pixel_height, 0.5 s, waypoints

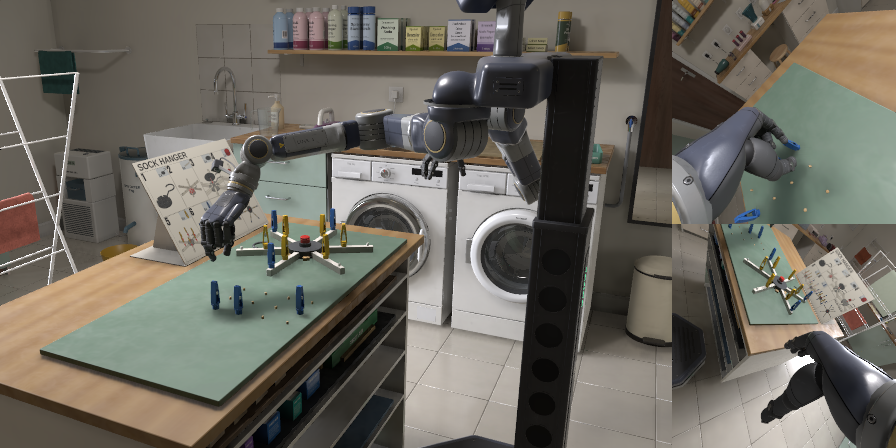R 331 431 1886, 0 100 0, -94 0 -33, 96, tips 15 -12 123, 21 106 124, 4 106 125, -13 107 122, -28 104 102. L -260 475 1320, 1 100 0, 61 -1 79, 13, tips 15 -27 125, 15 -67 126, 6 -43 74, -10 -40 66, -21 -39 60. Base. Camera 603, 0 30 95, 100 1 0

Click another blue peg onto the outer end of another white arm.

R445173172500500500500 L212271101499477500501t500500500i500500500m500500500r500500500l500500500 B500500500
